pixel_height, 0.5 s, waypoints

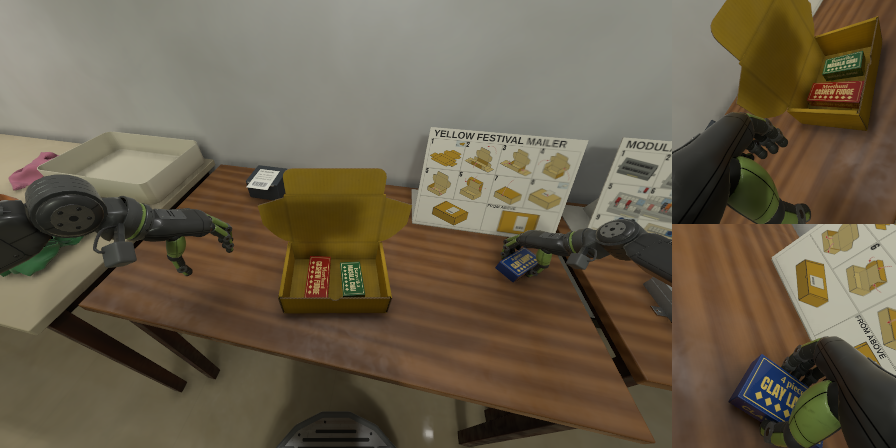R 504 563 407, -1 100 0, -50 0 86, 51, tips 16 12 124, 21 78 125, 4 78 125, -13 78 122, -28 77 109. L -260 401 305, 0 100 1, -71 1 -71, 69, tips 15 -5 125, 21 -89 125, 5 -89 125, -13 -89 122, -26 -87 110. Base. Head 0 45. Camera 584, 0 71 71, 100 0 0

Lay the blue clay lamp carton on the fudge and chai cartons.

R525253063500500500485t499515498i500491499m500496499r500497500l500499500 L207256183500500500501t500501500i500500500m500500500r500500500l498496499 B499500500
